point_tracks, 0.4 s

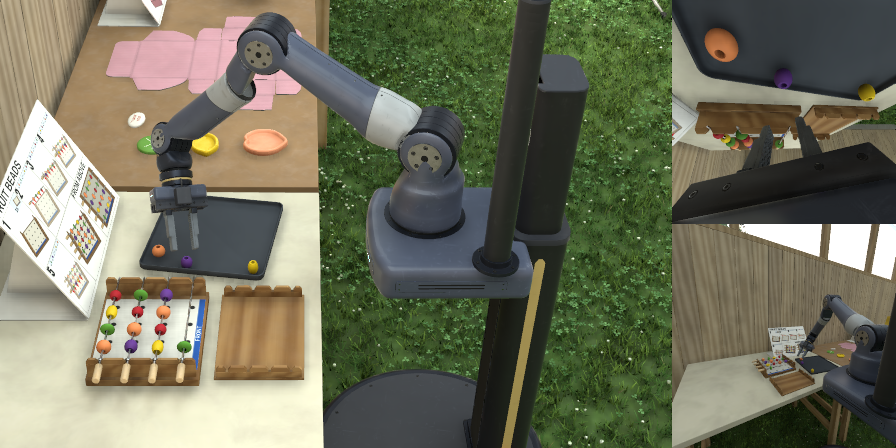R -315 42 2089, 13 98 -11, 91 -8 41, 34. Base. Camera 1376, 2 -80 -60
0: (176.4, 186.6, 2.102)
1: (170.4, 244.5, 2.078)
2: (195.8, 242.2, 2.100)
base: (0.000, 0.000, 0.000)

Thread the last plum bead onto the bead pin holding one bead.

0: (175.4, 186.4, 2.132)
1: (169.6, 243.8, 2.112)
2: (195.4, 240.6, 2.122)
